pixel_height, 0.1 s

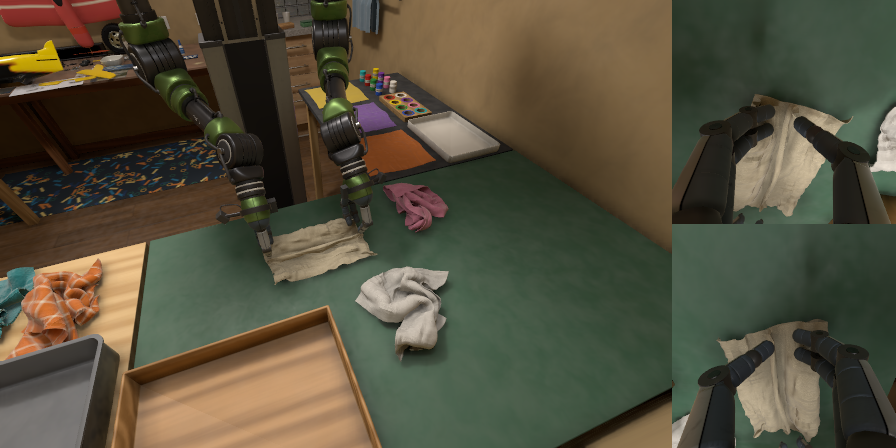R -191 553 496, 1 100 -2, -33 2 95, 20, tips 0 -19 145, 12 18 146, -12 18 147. L 34 555 568, 1 100 -2, 49 -2 -87, 21, tips 0 20 146, 12 -18 147, -12 -19 147. Base. Camera 600, -3 70 72, 100 4 0

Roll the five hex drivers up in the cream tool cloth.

R265246058504501501501t500499500i500500500m500500500 L359222057503504501501t500500500i500499500m500500500 B500500500
